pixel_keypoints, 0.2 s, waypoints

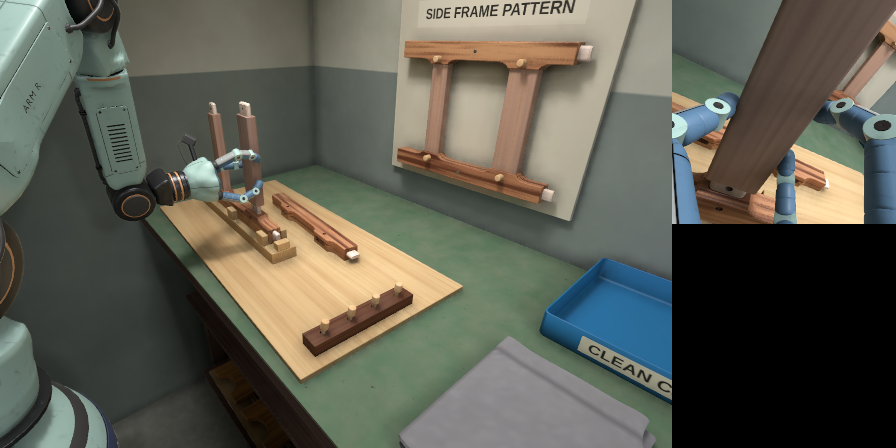R -188 -121 852, 80 -27 53, 60 37 -71, 61, tips 0 -49 146, 29 17 145, -27 18 145. Base. Camera 467, -1 -89 -45

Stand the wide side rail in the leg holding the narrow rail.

R364438503411415496422427508t500532492i492480494m512476492 B500500500
